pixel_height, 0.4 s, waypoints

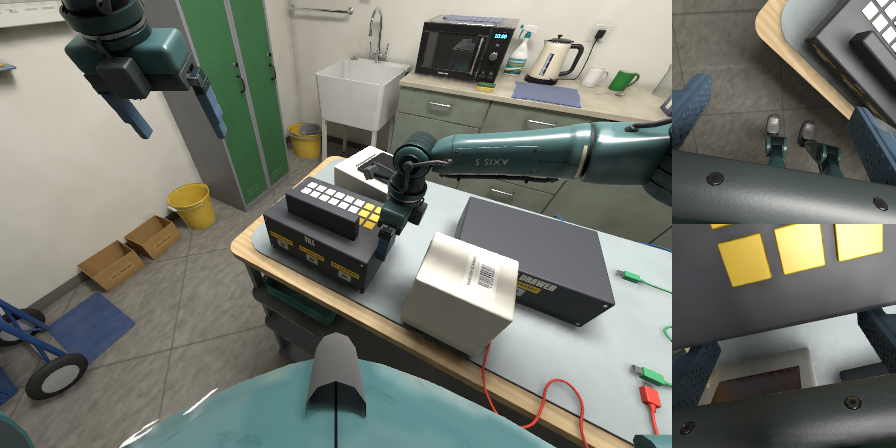R 124 424 383, -3 100 3, 53 -1 85, 105. L -231 167 371, 1 96 27, 100 0 -1, 105. Base. Head 0 45. Camera 539, 0 70 71, 100 0 0

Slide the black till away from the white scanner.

R378230120504500506500 L179128371500500500500 B500500500 E500500
